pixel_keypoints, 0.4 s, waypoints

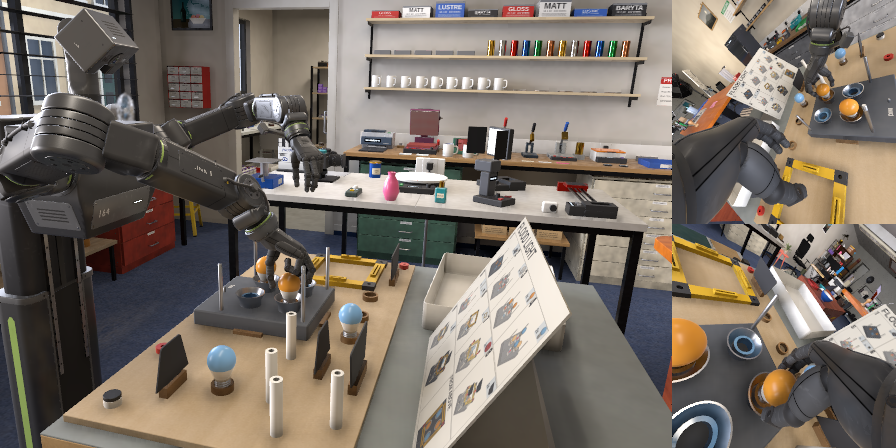R -95 115 1000, -4 97 24, 97 -2 25, 46, tips 13 10 105, 21 69 106, 5 69 106, -8 35 49, -19 35 44. L -79 -95 1232, -2 97 26, -54 -23 81, 49, tips 13 -9 104, 20 -70 105, 5 -70 106, -8 -34 55, -18 -32 50. Base. Camera 476, 3 -97 -26

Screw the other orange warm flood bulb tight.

R453497498443591483461578516t499500500i500500500m500499500r500500503l500500501 L467366500459437502475444498t500500500i500500500m500500500r500500500l500500500 B500500500
